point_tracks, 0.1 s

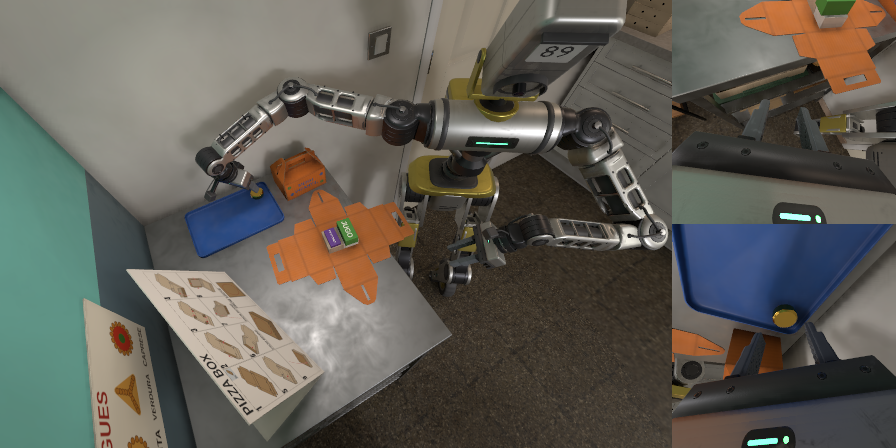R -297 -125 1012, 18 20 96, -93 -28 23, 57. L 332 88 852, -69 35 63, 8 -83 55, 40. Base. Camera 1696, -4 -56 -83
0: (227.3, 172.7, 0.896)
1: (256.0, 188.6, 1.003)
2: (236.2, 182.8, 1.021)
10: (496.8, 241.0, 0.777)
11: (451.6, 245.1, 0.869)
12: (454.4, 264.0, 0.836)
base: (0.000, 0.000, 0.000)

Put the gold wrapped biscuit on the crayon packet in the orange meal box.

0: (229.2, 174.0, 0.908)
1: (257.4, 189.6, 1.015)
2: (237.7, 183.9, 1.033)
10: (496.8, 240.9, 0.777)
11: (451.5, 245.1, 0.869)
12: (454.3, 264.0, 0.836)
